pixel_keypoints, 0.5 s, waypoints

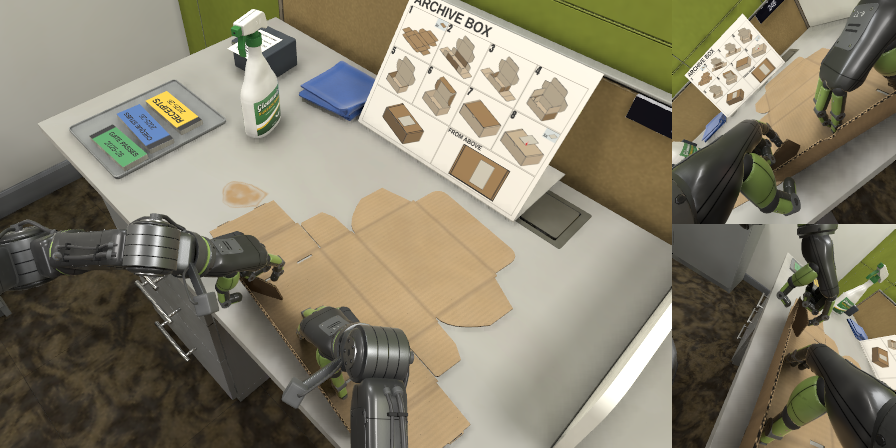R -21 211 827, -1 63 78, -52 -67 53, 96, tips 15 -12 123, 21 105 125, 4 106 126, -13 107 122, -28 104 102. L -133 107 870, 6 61 79, -80 50 -32, 32, tips 16 -17 108, 15 -85 120, 6 -43 73, -10 -40 66, -21 -39 60. Base. Camera 781, 1 -65 -76

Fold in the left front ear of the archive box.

R483651519504755510466669514t499499500i500501500m501507500r500500500 L404535504412602509424591498t501487496i503523488m500500498r500500497l500500498 B500500500
